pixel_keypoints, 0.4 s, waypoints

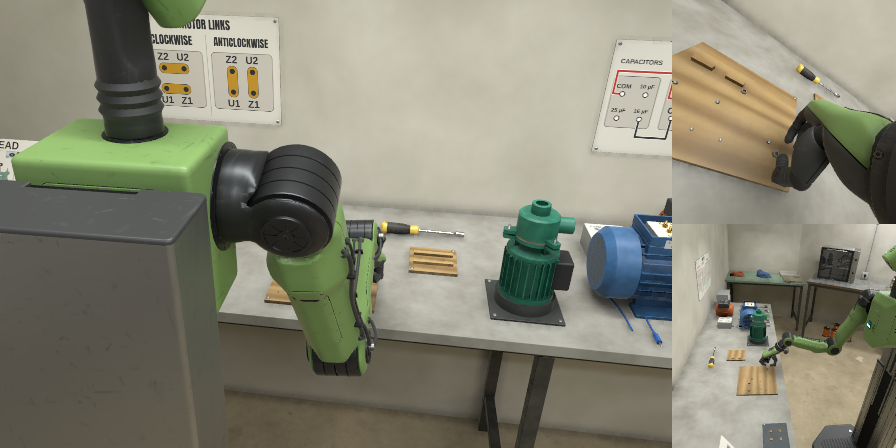R 61 151 1338, -2 89 46, 31 -43 85, 10, tips 17 29 106, 18 65 107, 6 43 74, -10 40 66. Base. Camera 767, 2 -89 -46

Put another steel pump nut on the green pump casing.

R526543509522617506527605511t500500500i500500500m500500500r500500500 B500500500
